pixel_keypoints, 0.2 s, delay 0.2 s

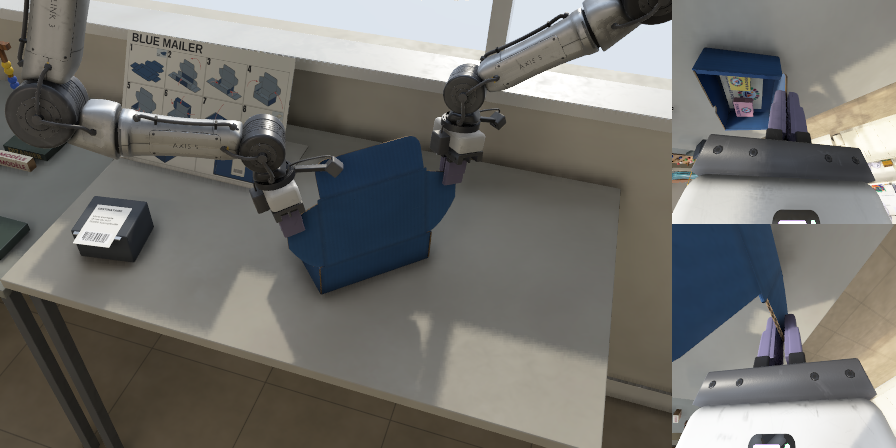R -78 2 1181, 22 76 62, 32 54 -78, 7. L 217 -90 1267, -6 84 53, 40 51 -76, 2. Base. Camera 1778, -2 -73 -69

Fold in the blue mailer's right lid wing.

R435405520455485511454494516 L612331517609422514602418509 B500500500
